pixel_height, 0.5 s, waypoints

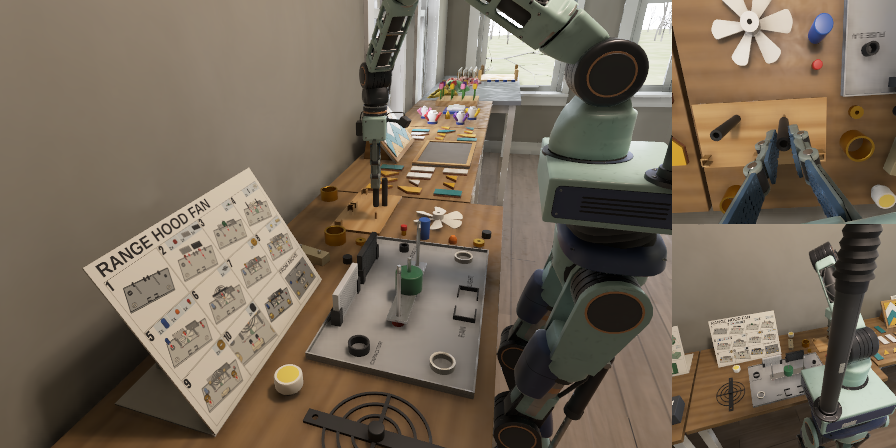R 92 405 1115, 0 100 0, -15 0 -99, 16. Base. Camera 535, -2 44 90, 100 5 0

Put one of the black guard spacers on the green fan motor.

R377166194500486500491 B500500500
